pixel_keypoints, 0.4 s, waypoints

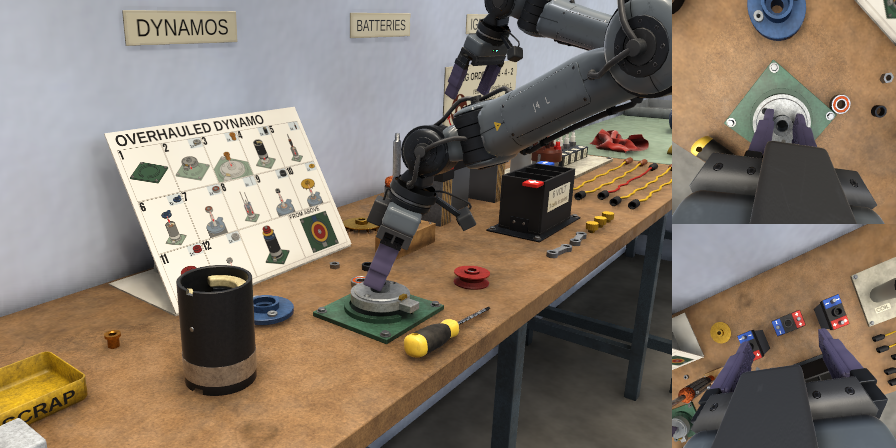R 294 -298 1426, -25 76 59, 80 -19 57, 94. L 62 78 970, -35 87 34, 20 -29 94, 29. Base. Camera 427, -1 -95 -30

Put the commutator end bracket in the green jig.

R651224500612302500647297500 L568485504539585490537591519 B500500500
